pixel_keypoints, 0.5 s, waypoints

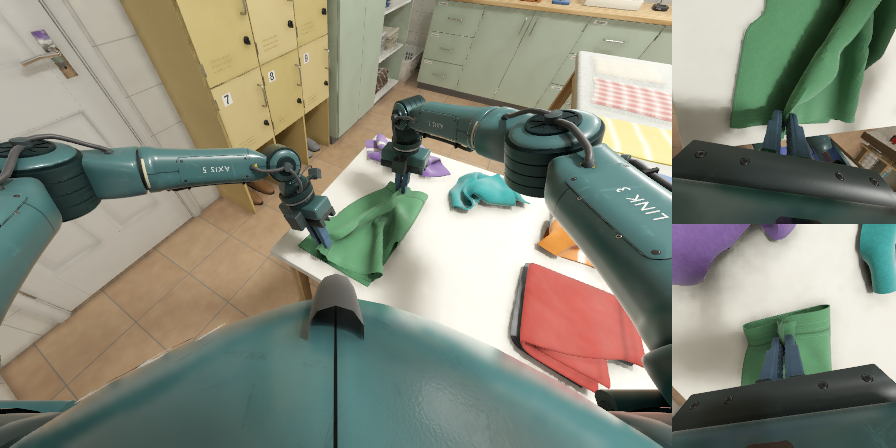R 184 -102 689, 11 68 73, 84 33 -43, 6. L -29 41 571, 35 74 58, 77 12 -62, 9. Base. Head 0 52. Camera 1332, 0 -62 -78

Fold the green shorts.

R568388503561444500566446505 L463467520489527518482525510 B500500500
